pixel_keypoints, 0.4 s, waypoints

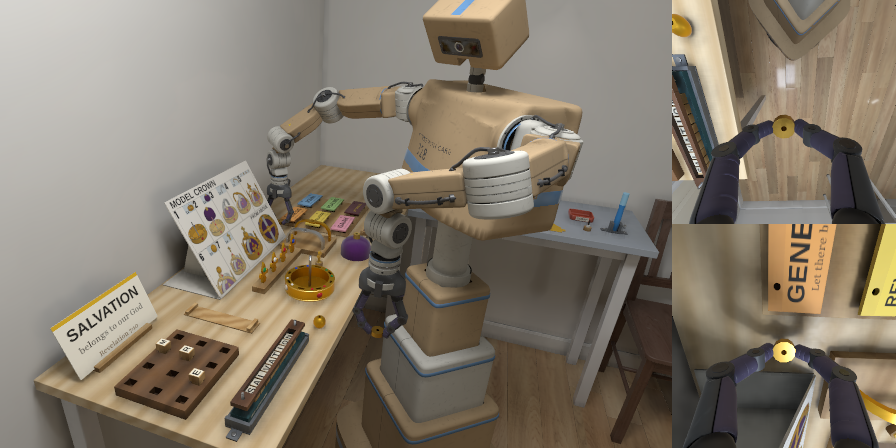R -208 -13 1651, -5 91 42, 94 18 -28, 19, tips 0 -18 145, 0 18 145. L 86 218 929, -4 91 42, 95 17 -27, 19, tips 0 18 145, 0 -17 146. Base. Camera 725, 4 -91 -42

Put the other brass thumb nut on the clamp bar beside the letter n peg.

R452414471449461471455463473t500519491i500471486 L545582500546658502534654498t500481492i500528486 B500500500
